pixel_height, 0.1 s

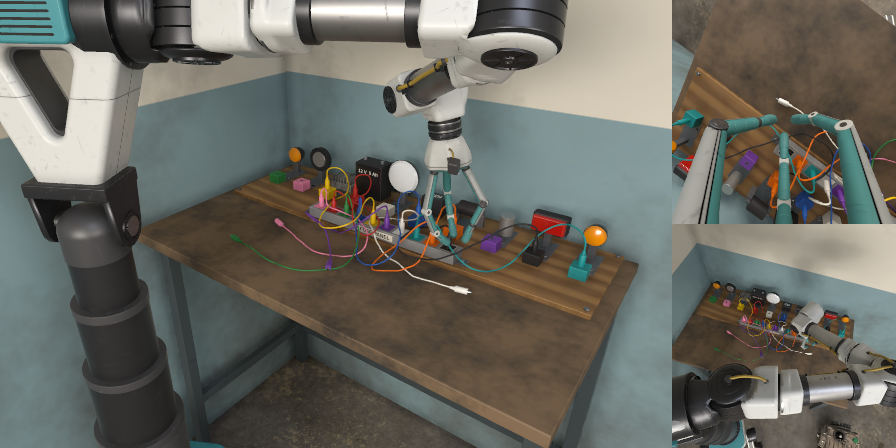R 228 490 897, 16 98 -8, -83 17 53, 25, tips 0 -19 199, 16 10 200, -16 9 199. Base. Camera 608, -1 46 89, 100 1 0

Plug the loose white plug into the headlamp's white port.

R444255077491489491501i499500499m500500500 B500500500
